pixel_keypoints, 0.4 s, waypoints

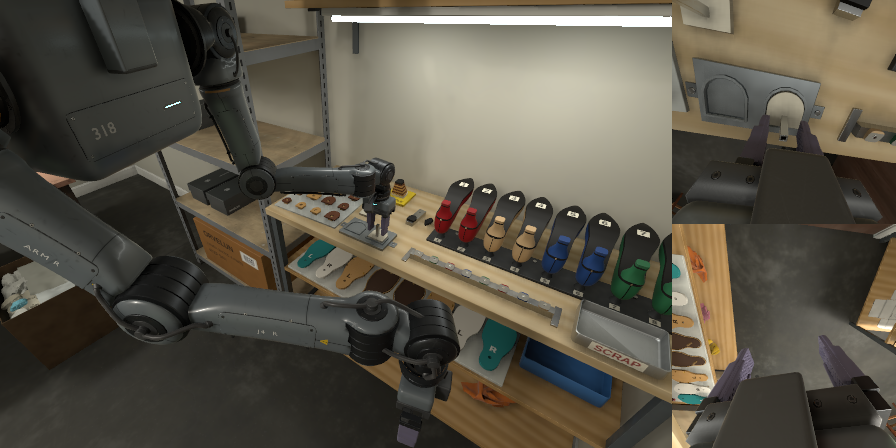R 132 314 552, 4 81 59, -36 56 -75, 94. L 138 14 1065, 4 81 59, 79 33 -51, 40. Base. Camera 699, -4 -81 -59

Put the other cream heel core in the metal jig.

R583713501 L541441491548494492532484492 B500500500
